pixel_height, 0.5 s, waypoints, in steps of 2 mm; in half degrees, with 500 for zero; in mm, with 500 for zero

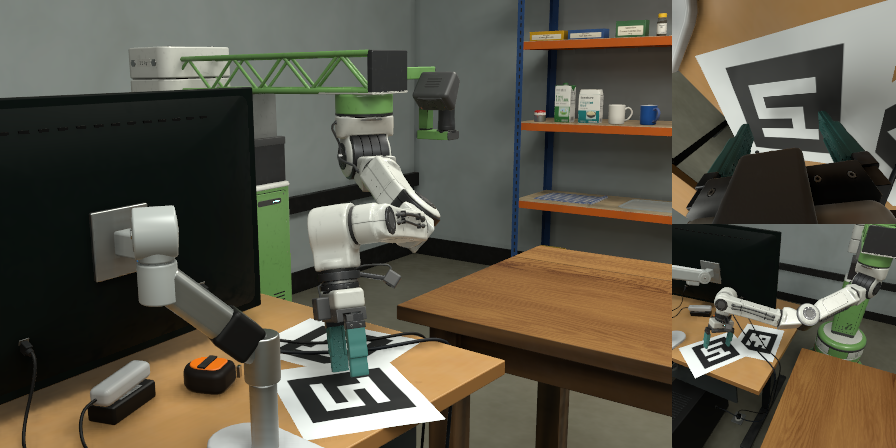R 12 468 1148, 9 95 -28, -28 30 91, 94. Camera 1250, 0 20 98, 100 2 0

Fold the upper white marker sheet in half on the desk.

R343375383504500502500
